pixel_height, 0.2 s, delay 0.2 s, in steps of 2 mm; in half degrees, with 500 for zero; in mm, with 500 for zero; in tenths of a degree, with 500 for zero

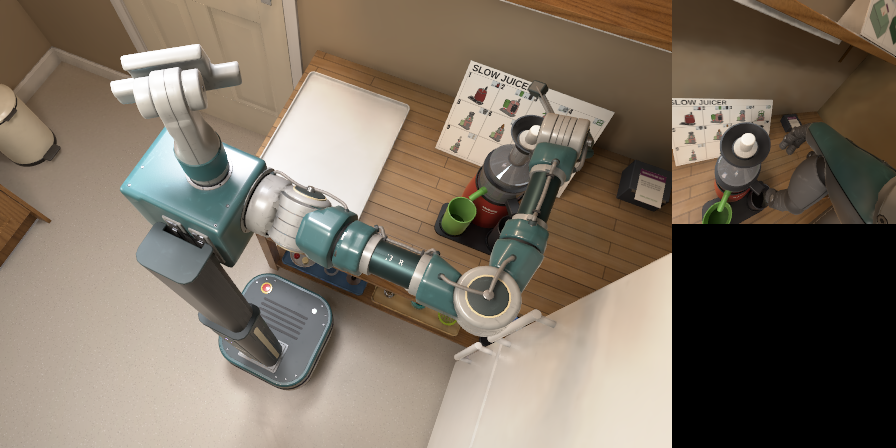R 457 873 542, -10 98 19, 92 2 39, 60, tips 15 10 124, 23 84 125, 7 84 126, -10 40 66, -22 39 59. Base. Camera 2151, 0 92 39, 100 0 0

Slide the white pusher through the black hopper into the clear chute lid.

done
